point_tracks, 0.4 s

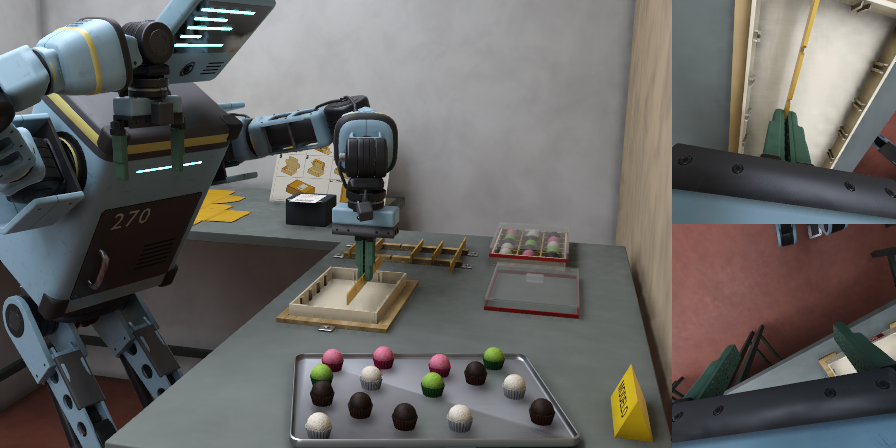R -314 -94 1401, -1 98 22, 59 -17 79, 110. L 52 88 1473, 0 97 24, -96 -7 27, 2. Base. Camera 458, 1 -98 -22
0: (146.9, 96.1, 1.375)
1: (119.1, 172.1, 1.350)
2: (178.2, 163.3, 1.452)
10: (364.9, 206.5, 1.444)
11: (358.2, 271.7, 1.476)
12: (370.3, 272.7, 1.470)
base: (0.000, 0.000, 0.000)

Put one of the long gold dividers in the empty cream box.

10: (364.3, 211.4, 1.445)
11: (357.5, 276.4, 1.477)
12: (370.0, 277.5, 1.471)
